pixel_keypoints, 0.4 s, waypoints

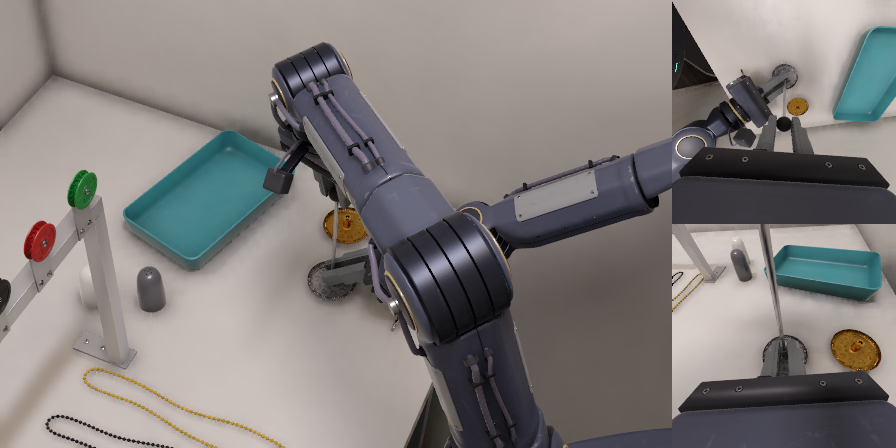R -3 65 1430, -82 23 52, 21 -72 66, 10. L 1 -41 1311, 12 49 86, -77 -50 39, 20. Camera 1137, 4 -66 -75

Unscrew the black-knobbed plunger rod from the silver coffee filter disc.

R572543501495579503498562499 L510375497494451493510449507
